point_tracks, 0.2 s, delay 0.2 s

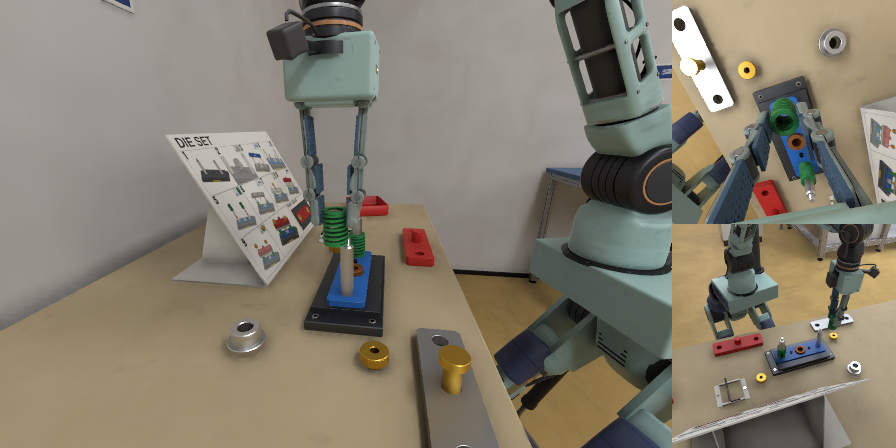R -1 -21 375, 1 95 30, -97 -6 22, 31. Base. Camera 272, -1 -95 -30
0: (332.6, 102.7, 0.339)
1: (354.4, 207.1, 0.370)
2: (314.6, 205.3, 0.381)
base: (0.000, 0.000, 0.000)

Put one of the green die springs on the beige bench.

0: (312.1, 182.0, 0.316)
1: (323.7, 285.9, 0.348)
2: (307.2, 282.8, 0.355)
